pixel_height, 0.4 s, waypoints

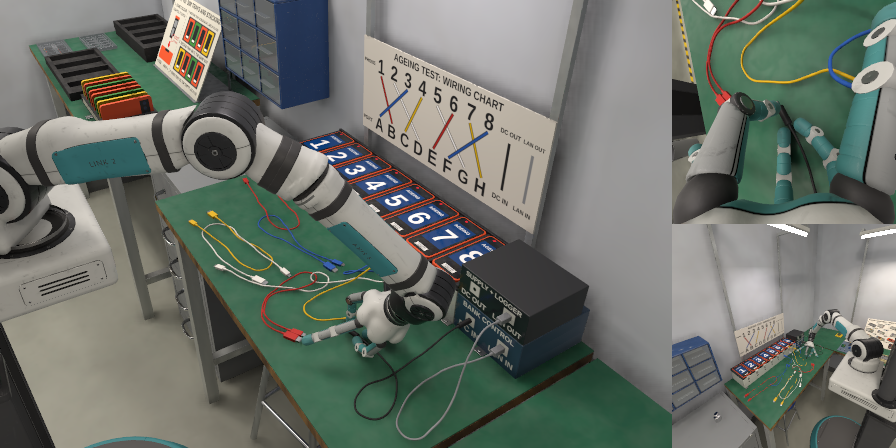R 34 838 860, -44 76 47, 53 64 -55, 26, tips 0 -21 145, 111 -36 131, 12 17 145, -12 17 145, -112 -36 130. Base. Camera 861, -1 57 82, 100 1 0

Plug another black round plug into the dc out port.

R357330020500500500491t500506497i495502504m497496498r503496498l507502506
